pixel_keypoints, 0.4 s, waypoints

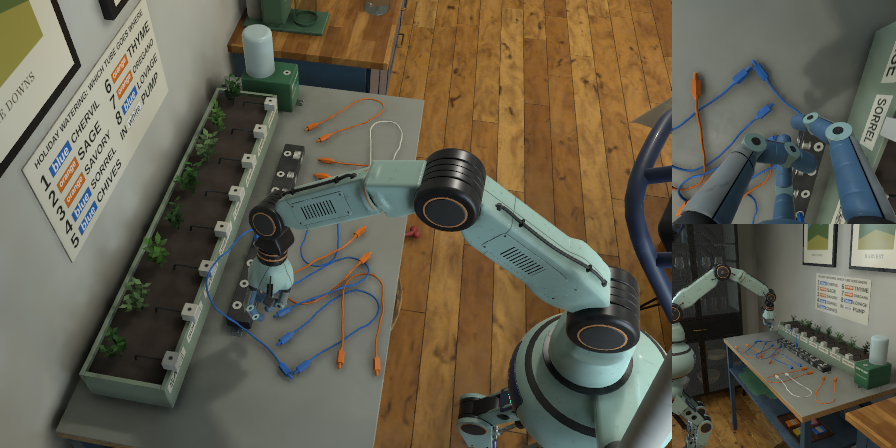R -141 186 1318, -11 81 58, -88 -35 32, 25, tips 0 26 109, 15 9 146, -15 9 147. Base. Camera 2072, 1 -64 -77

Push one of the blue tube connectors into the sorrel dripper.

R419594515442669493432661505t500500500i500500500m500500500 B500500500
